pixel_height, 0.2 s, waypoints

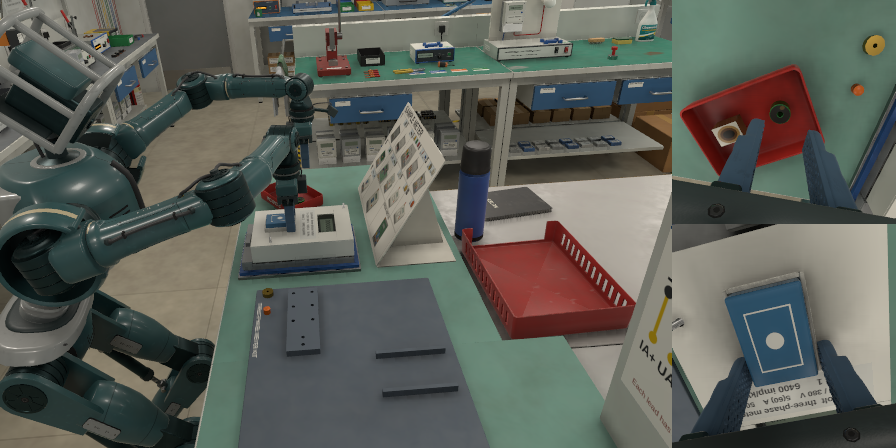R -138 614 1074, 0 100 0, -7 0 100, 55. L -112 569 1328, 0 100 0, 6 0 -100, 34. Base. Camera 710, -2 51 86, 100 5 0

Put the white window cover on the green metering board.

R290221091500500500490 L305160141 B500500500
